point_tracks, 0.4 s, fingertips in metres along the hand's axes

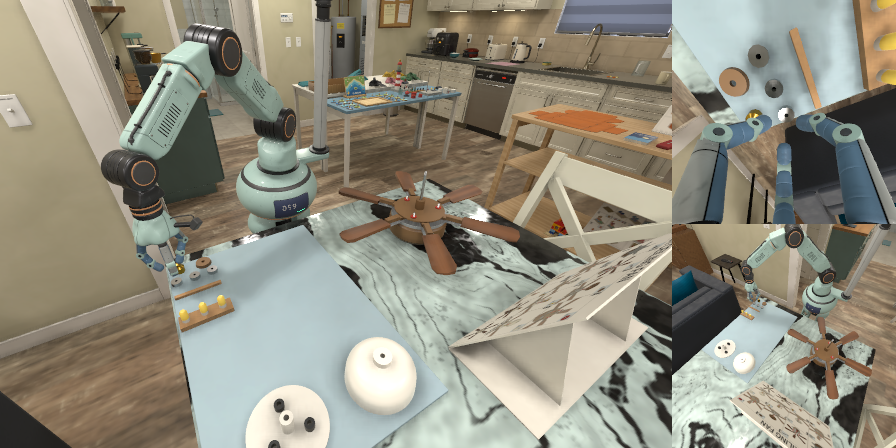R -406 101 737, 0 83 56, -39 52 -76, 34, tips 0 -25 147, 21 12 147, -22 13 146. Base. Camera 574, 0 -82 -57
0: (152.8, 223.7, 0.670)
1: (178.2, 257.4, 0.758)
2: (160.5, 271.1, 0.717)
3 thumb: (0.000, -0.025, 0.147)
4 index: (0.021, 0.012, 0.147)
5 middle: (-0.022, 0.013, 0.146)
base: (0.000, 0.000, 0.000)

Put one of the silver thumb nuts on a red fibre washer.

0: (154.7, 229.7, 0.677)
1: (179.6, 262.5, 0.765)
2: (162.3, 276.4, 0.724)
4 index: (0.022, 0.012, 0.147)
5 middle: (-0.022, 0.012, 0.147)
